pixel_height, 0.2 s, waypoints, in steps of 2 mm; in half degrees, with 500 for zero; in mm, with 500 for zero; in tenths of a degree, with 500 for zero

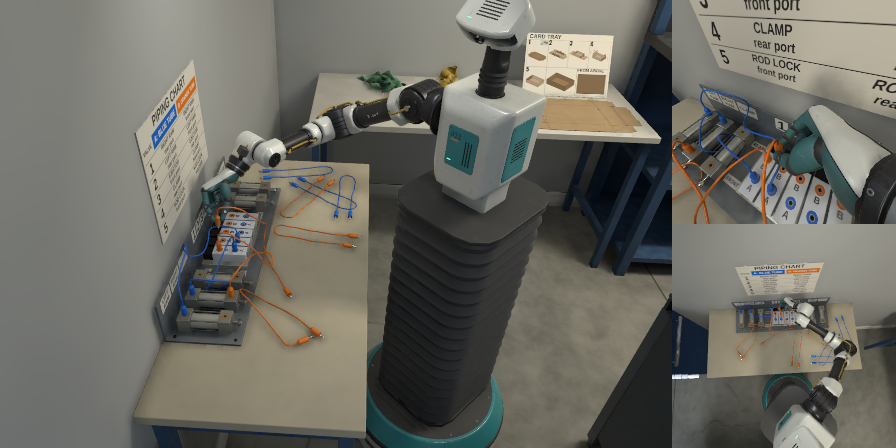R -316 868 1138, 8 80 -60, -99 -1 -15, 2, tips 15 34 124, 16 58 126, 7 45 63, -10 43 56, -22 42 50. Base. Camera 1864, 1 61 79, 100 -2 0

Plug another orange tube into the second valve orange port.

R216216498500500500498t501511497i502489496m500500500r500500500l500500500 B500500500
